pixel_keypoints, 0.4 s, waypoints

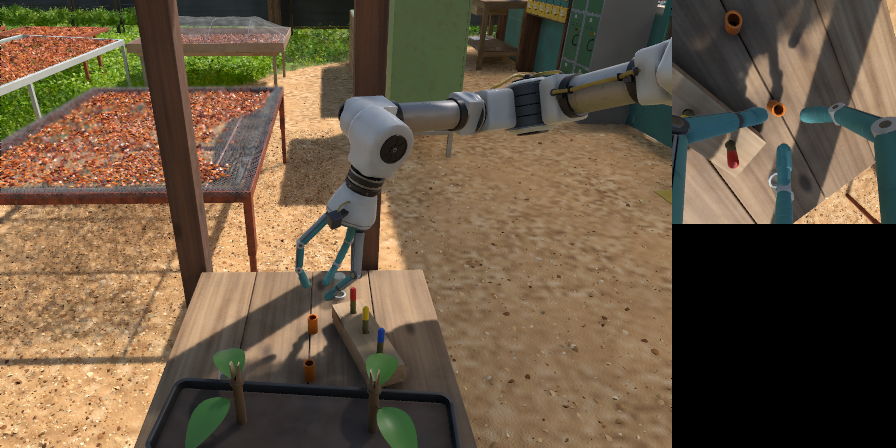R -27 110 914, -33 83 45, -54 -56 63, 36, tips 0 -25 200, 21 12 200, -21 12 200. Base. Camera 1390, 0 -88 -47

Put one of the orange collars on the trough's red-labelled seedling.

R499541519486637516467605515t500500500i500500500m500500500 B500500500
